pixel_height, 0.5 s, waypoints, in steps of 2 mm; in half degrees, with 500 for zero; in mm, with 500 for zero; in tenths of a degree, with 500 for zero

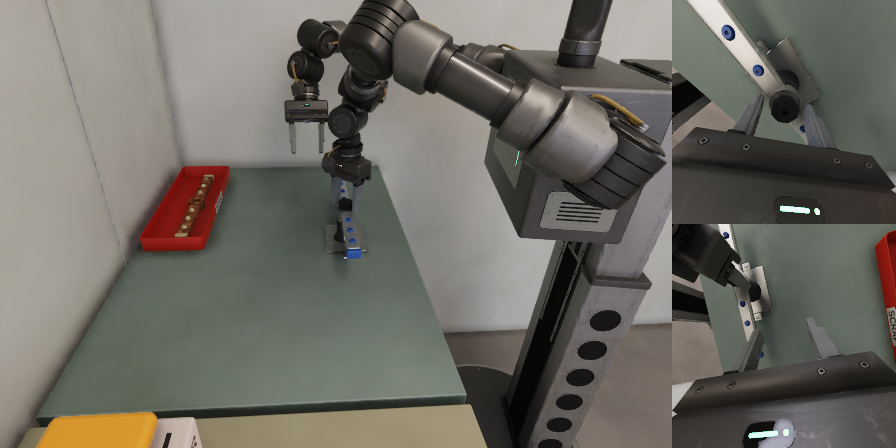R -72 398 1058, 3 87 -49, -100 0 -5, 60. L 29 487 923, 0 100 0, -72 0 69, 54. Base. Camera 1442, 0 51 86, 100 -1 0

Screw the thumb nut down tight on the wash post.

R306148522 L345197485500502500501 B500500500
